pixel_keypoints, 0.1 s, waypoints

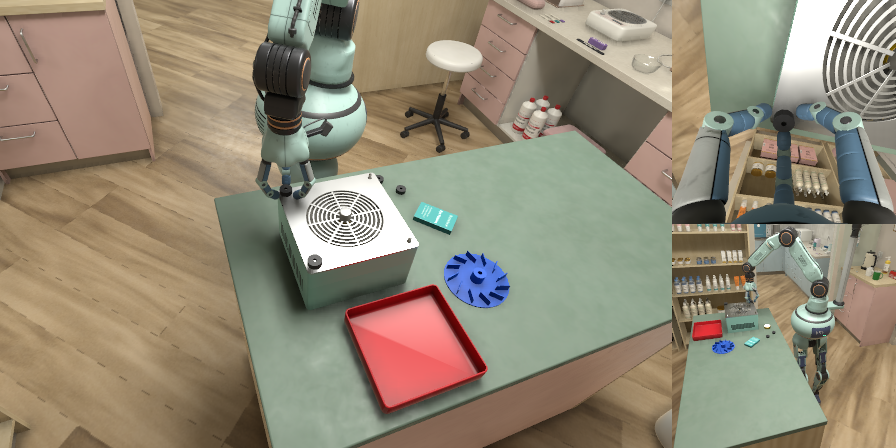R -101 -72 811, -7 67 74, 8 74 -66, 32, tips 0 -24 147, 21 13 146, -21 12 146. Base. Camera 1560, 7 -67 -74

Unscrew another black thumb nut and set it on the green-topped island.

R447373501461438496437455505t500500500i500500500m501499500 B500500500
